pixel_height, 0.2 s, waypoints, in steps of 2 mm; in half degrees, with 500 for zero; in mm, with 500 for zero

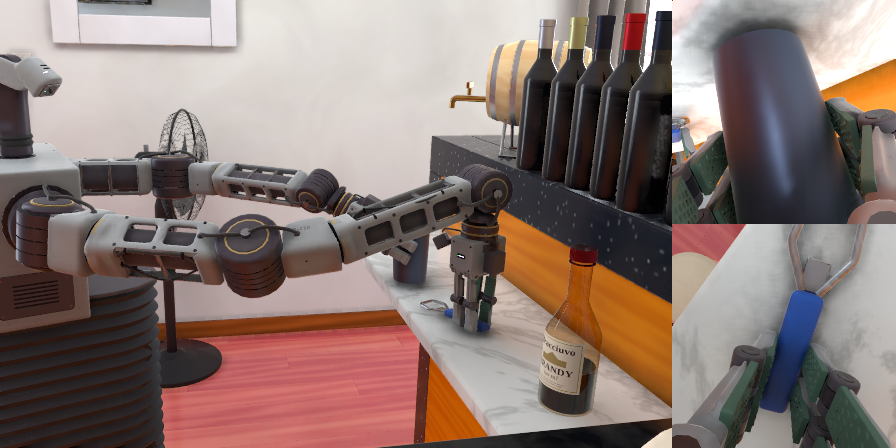R 250 455 1068, -1 100 -1, 81 1 58, 22. L 164 398 1302, 86 42 -28, 31 -1 95, 74. Camera 1290, 1 26 96, 100 -2 0

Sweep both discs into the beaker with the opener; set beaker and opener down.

R471315417500500499478 L409251439500499503491
